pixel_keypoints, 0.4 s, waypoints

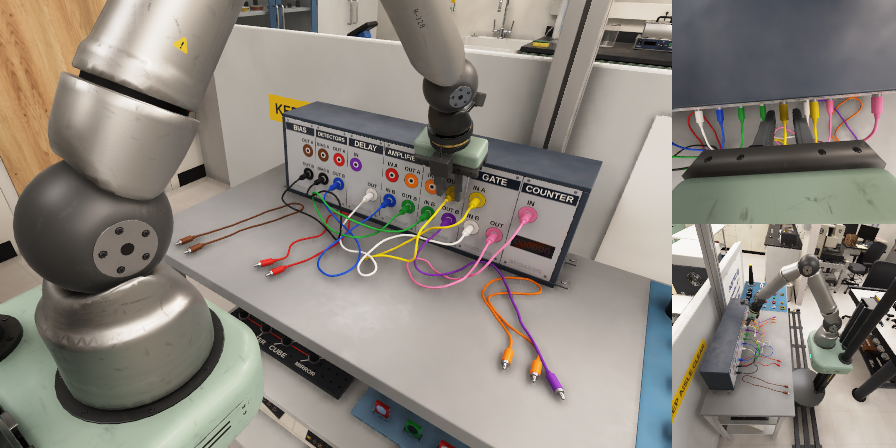R 211 -61 746, 21 62 75, 81 32 -49, 24. Base. Camera 1306, 1 -85 -53

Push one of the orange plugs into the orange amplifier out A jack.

R608361440606440441626454427 B500500500
